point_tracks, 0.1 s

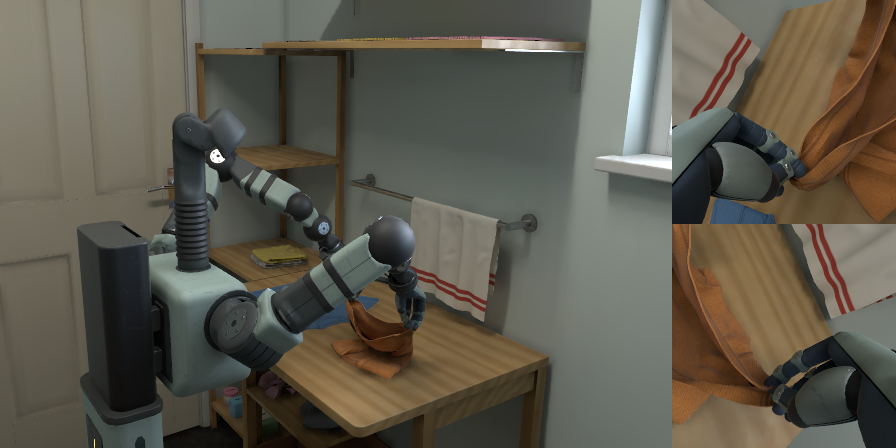R 159 230 1493, -5 98 17, 56 -11 82, 0, tips 12 44 100, 18 49 106, 3 35 100, -11 40 102. L 34 184 1647, -10 97 23, -96 -3 -29, 0, tips 12 -46 99, 18 -38 102, 3 -48 105, -10 -41 102. Base. Camera 726, 1 -97 -25
0: (408.3, 272.7, 1.473)
1: (402.4, 324.7, 1.485)
2: (406.5, 322.7, 1.501)
3: (0.012, 0.044, 0.100)
4: (0.018, 0.049, 0.106)
5: (0.003, 0.035, 0.100)
6: (-0.011, 0.040, 0.102)
10: (353.5, 250.3, 1.619)
11: (344.8, 296.0, 1.644)
12: (352.4, 295.9, 1.650)
13: (0.012, -0.046, 0.099)
14: (0.018, -0.038, 0.102)
15: (0.003, -0.048, 0.105)
16: (-0.010, -0.041, 0.102)
base: (0.000, 0.000, 0.000)

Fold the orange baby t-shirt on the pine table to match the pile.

0: (415.6, 266.6, 1.480)
1: (409.0, 318.6, 1.490)
2: (413.3, 316.8, 1.506)
3: (0.018, 0.069, 0.082)
4: (0.015, 0.022, 0.092)
5: (0.004, 0.034, 0.099)
10: (359.9, 243.9, 1.631)
11: (350.5, 289.4, 1.654)
12: (357.9, 289.4, 1.660)
13: (0.017, -0.069, 0.082)
14: (0.016, -0.024, 0.094)
15: (0.004, -0.034, 0.099)
16: (-0.010, -0.040, 0.102)
